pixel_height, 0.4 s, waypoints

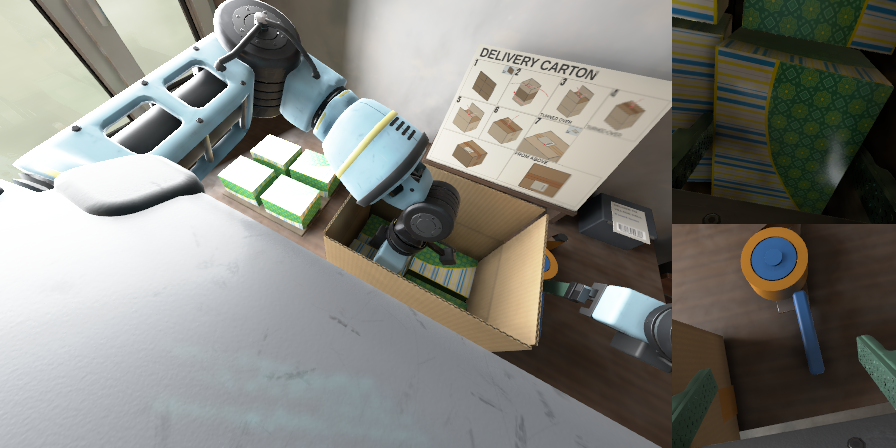R 404 372 83, 26 87 43, 86 0 -52, 110. L 85 470 185, -28 96 -5, -51 -19 -84, 100. Base. Head 31 57. Camera 574, 0 84 54, 100 0 0

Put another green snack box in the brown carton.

R588305202 L374267104499500501510
